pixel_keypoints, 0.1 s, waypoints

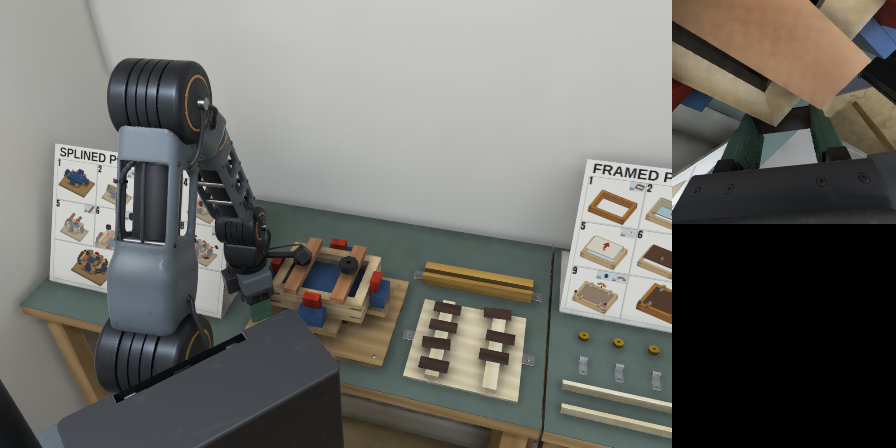R -152 149 1126, 4 79 61, 45 53 -72, 51. Base. Camera 882, -4 -79 -61

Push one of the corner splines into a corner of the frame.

R415544504418601500429631507 B500500500
